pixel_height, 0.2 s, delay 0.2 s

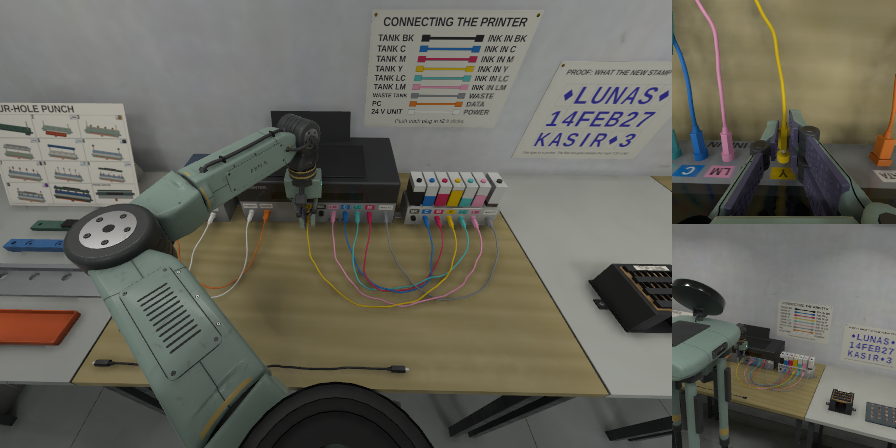R -76 513 529, 1 100 -1, -100 1 0, 11. Base. Head 0 45. Camera 570, 0 71 71, 100 0 0

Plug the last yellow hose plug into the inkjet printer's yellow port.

R307215057501500501489 B500500500
